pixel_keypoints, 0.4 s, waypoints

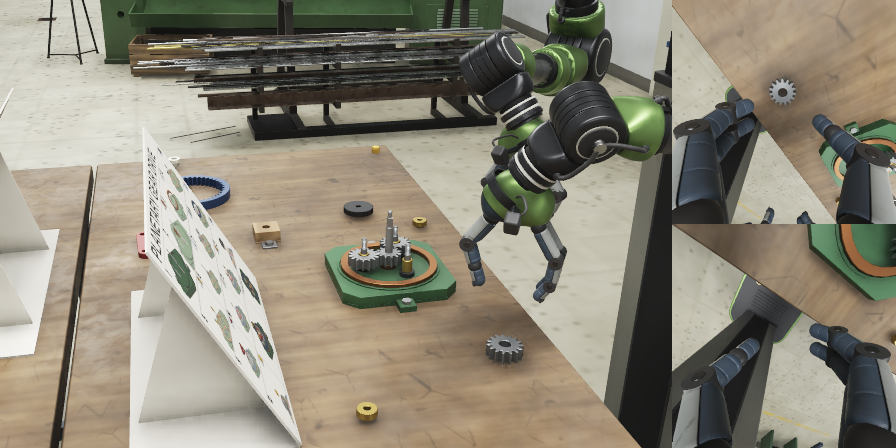R 287 -16 1298, 0 92 40, -77 -26 58, 55, tips 0 -37 145, 12 36 146, -12 36 146. L 227 74 1093, 0 91 41, -93 -16 34, 64, tips 0 41 145, 12 -41 147, -12 -41 146. Base. Camera 622, 0 -91 -41

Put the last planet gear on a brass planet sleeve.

R690373499700491503665476496t500510500i500491500m500491500 L677513518636626518702645517t500501500i500500499m500500500 B500500500
